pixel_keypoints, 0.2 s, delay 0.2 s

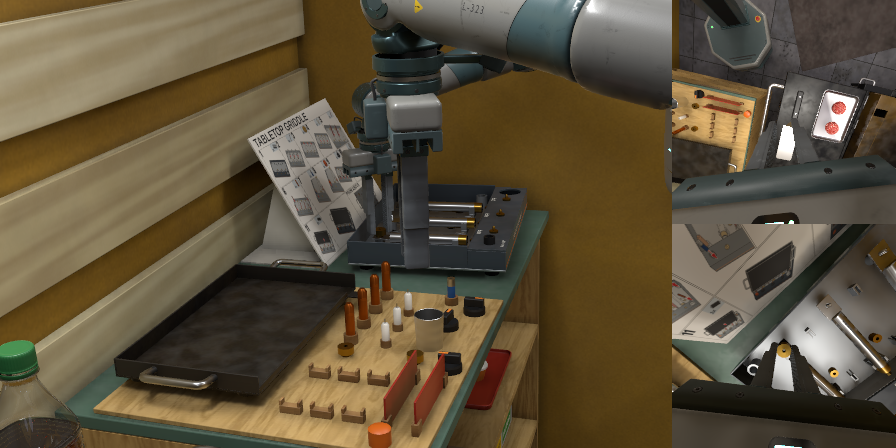R 89 5 1918, 6 95 31, 94 -16 30, 24. L 81 27 964, 6 95 31, 3 30 -95, 28. Base. Camera 1528, -6 -95 -31

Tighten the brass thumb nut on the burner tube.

R539418500537504502547502498 L573368500580549500575526500 B500500500
